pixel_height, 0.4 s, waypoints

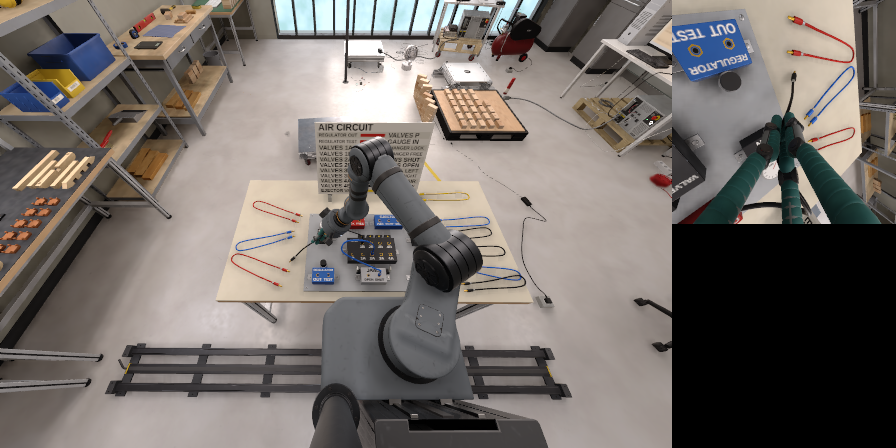R -89 864 471, -53 84 2, -77 -48 -42, 7. Base. Head 0 57. Camera 971, 0 84 54, 100 0 0

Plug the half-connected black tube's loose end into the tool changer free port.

R311241088501513500493 B500500500
